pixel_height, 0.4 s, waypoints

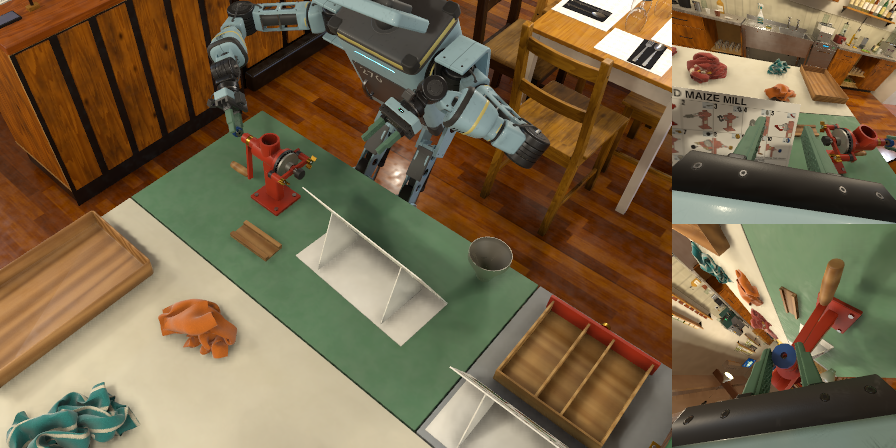R -308 1312 1486, 21 42 -88, 43 77 47, 31. L 97 1135 1238, -74 40 -54, -59 -1 81, 50. Base. Camera 1501, 0 76 65, 100 0 0

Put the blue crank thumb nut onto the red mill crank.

R236130190500500500469 L372142366 B500500500
